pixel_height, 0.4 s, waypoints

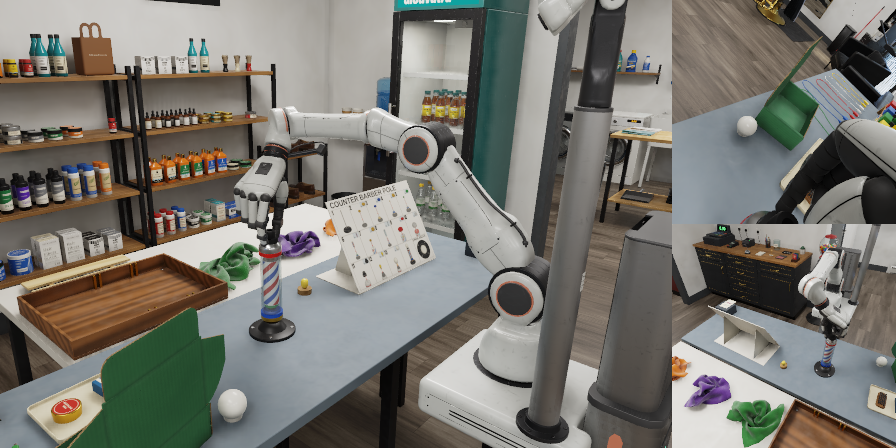R -160 444 1241, 1 100 0, -37 0 -93, 20, tips 22 37 176, 22 95 178, 9 61 105, -14 57 93, -30 56 84. Base. Camera 714, 0 32 95, 100 -1 0

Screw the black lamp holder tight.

R269234269500546499483t501517496i502484496m500500491r500500493l501501495 B500500500
